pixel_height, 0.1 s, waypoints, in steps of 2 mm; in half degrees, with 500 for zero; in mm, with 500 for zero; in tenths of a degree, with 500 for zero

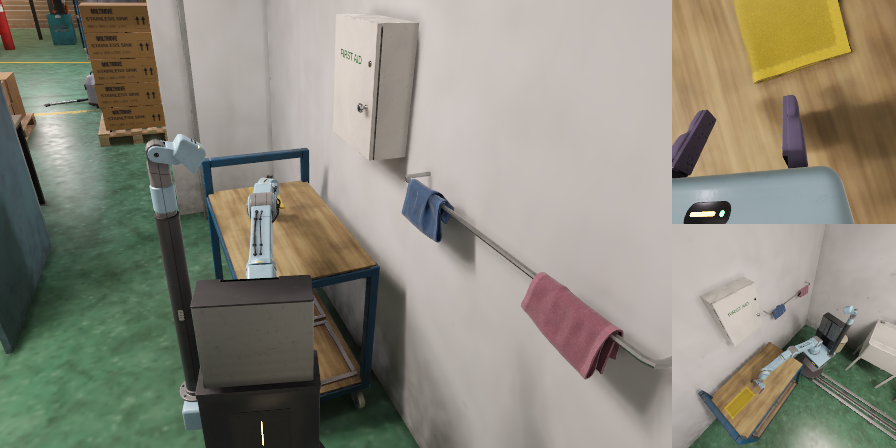R -290 925 1875, -14 69 71, 97 -3 22, 72. Base. Camera 1794, 1 48 88, 100 -3 0

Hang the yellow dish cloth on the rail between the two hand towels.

R264201431506498501500 B500500500
